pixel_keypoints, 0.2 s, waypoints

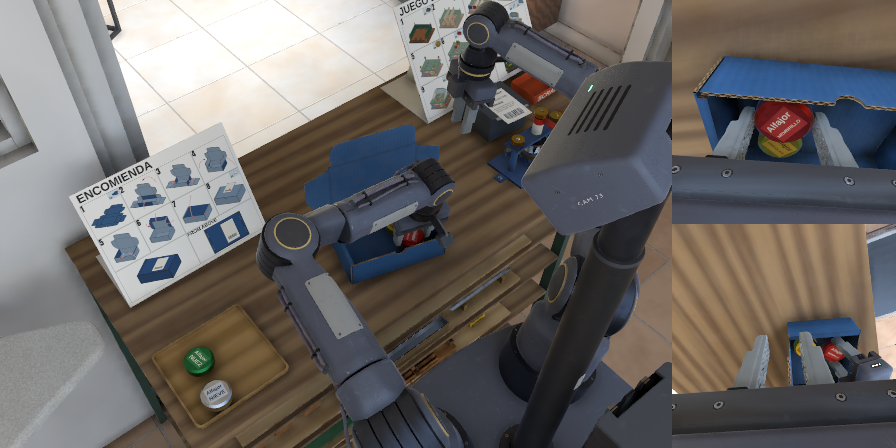R 261 -212 1396, -7 69 72, 36 69 -62, 30. L 161 24 1428, -5 45 89, -94 29 -20, 55. Base. Camera 1150, -3 -65 -76

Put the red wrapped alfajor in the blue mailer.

R636273500 L584484509559529509588515508 B500500500
